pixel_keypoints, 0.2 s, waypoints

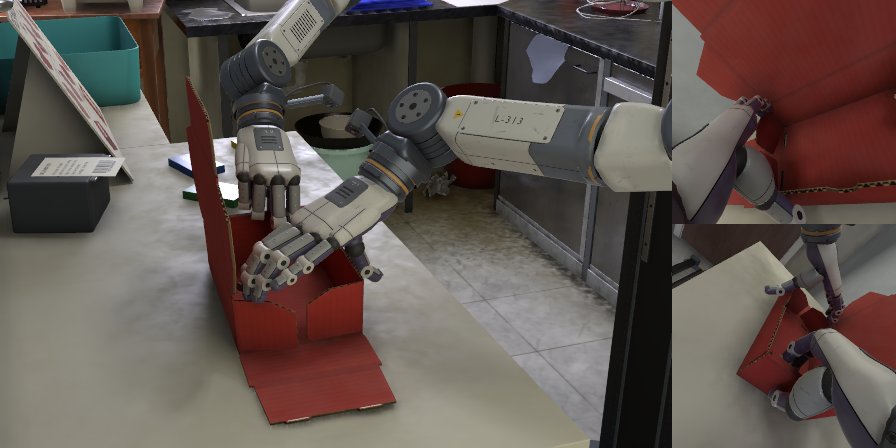R -74 16 1224, -6 97 22, 26 23 -94, 14, tips 16 30 124, 24 59 124, 6 59 123, -10 44 57, -22 41 51. L -27 75 1067, -17 93 32, 82 -5 56, 96, tips 15 36 106, 21 -129 107, 4 -132 107, -13 -130 104, -30 -124 84. Base. Camera 1311, 0 -92 -39

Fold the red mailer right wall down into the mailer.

R444373498438510496442519500t500501500i500500500m500500500r500500499l501500501 L491453500519597501429615503t500500500i500500500m501506504r500500500l500499499 B500500500
